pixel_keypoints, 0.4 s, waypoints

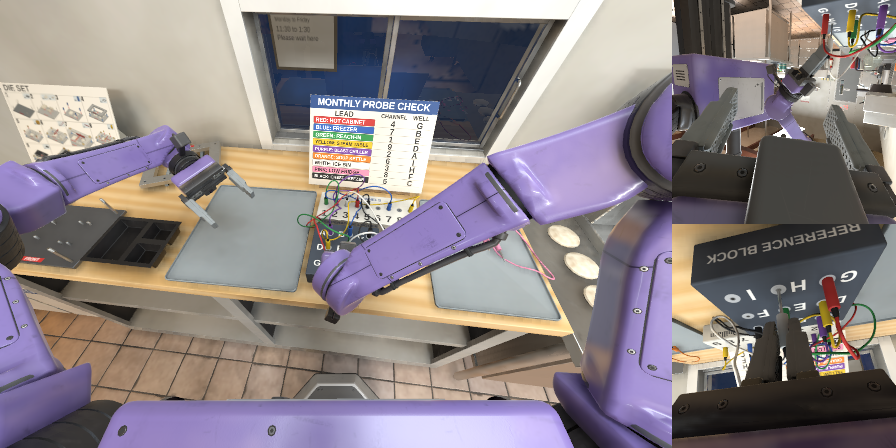R 27 80 547, 7 -3 100, -99 -9 7, 12. L -236 -40 514, 74 66 -7, 64 -68 37, 94. Base. Head 0 52. Camera 595, 0 -62 -78

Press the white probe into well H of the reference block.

R508577559514559547506558546 L358421500 B500500500 E500499
